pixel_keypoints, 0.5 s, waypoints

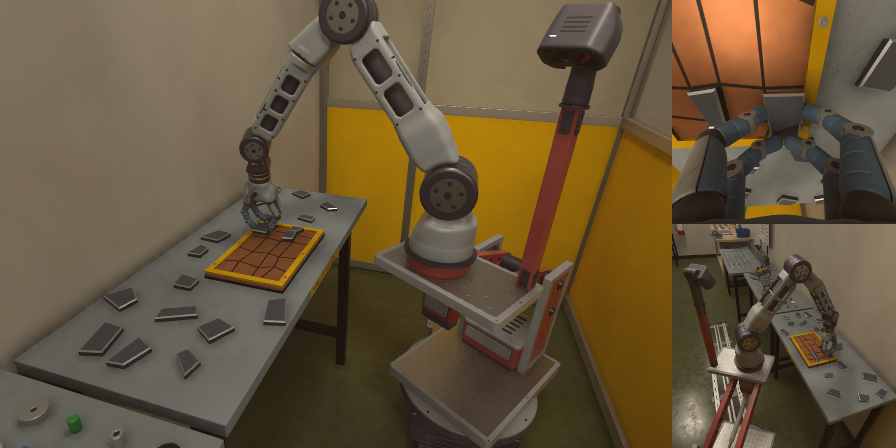R -211 -5 1162, -2 79 61, -97 -17 19, 36, tips 18 -25 147, 18 27 146, -18 7 141, -18 -9 141. Base. Camera 546, 2 -90 -43

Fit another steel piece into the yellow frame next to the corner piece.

R424448504434501504422497502t500514496i500480494m500501500r500500500 B500500500
